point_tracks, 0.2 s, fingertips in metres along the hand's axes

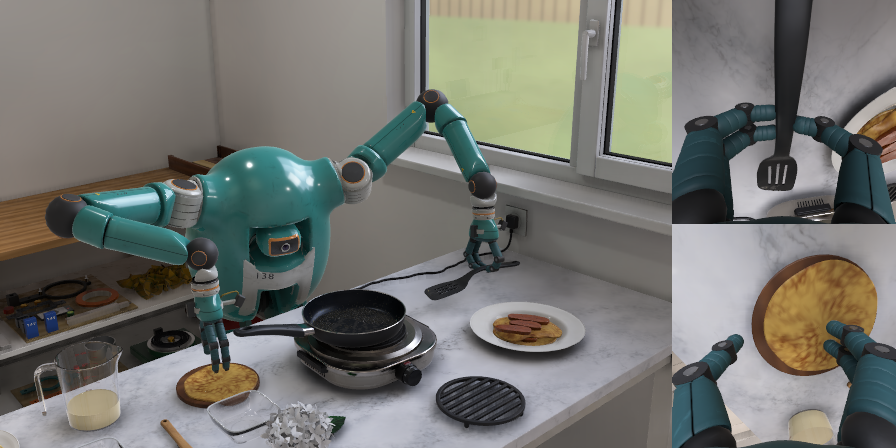R -270 292 1747, 8 97 23, 41 18 -90, 91, tips 0 -55 146, 12 54 147, -12 53 146. L 400 128 2121, 6 98 19, 54 13 -83, 13, tips 0 16 129, 12 -14 130, -12 -13 130. Base. Camera 1662, -3 -95 -32
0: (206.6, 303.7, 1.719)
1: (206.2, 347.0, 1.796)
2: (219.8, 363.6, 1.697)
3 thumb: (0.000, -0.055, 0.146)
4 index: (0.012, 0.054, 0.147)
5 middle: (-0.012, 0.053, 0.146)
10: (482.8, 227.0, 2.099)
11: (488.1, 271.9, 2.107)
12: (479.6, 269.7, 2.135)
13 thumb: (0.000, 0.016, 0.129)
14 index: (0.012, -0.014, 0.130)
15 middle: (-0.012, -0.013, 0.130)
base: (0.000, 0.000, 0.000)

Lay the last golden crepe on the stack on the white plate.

0: (206.4, 305.2, 1.717)
1: (206.1, 348.2, 1.796)
2: (220.0, 365.1, 1.696)
4 index: (0.012, 0.053, 0.147)
5 middle: (-0.012, 0.054, 0.146)
10: (481.2, 236.7, 2.109)
11: (483.4, 281.1, 2.121)
12: (478.6, 279.6, 2.139)
13 thumb: (0.000, 0.002, 0.120)
14 index: (0.012, -0.002, 0.124)
15 middle: (-0.012, -0.001, 0.123)
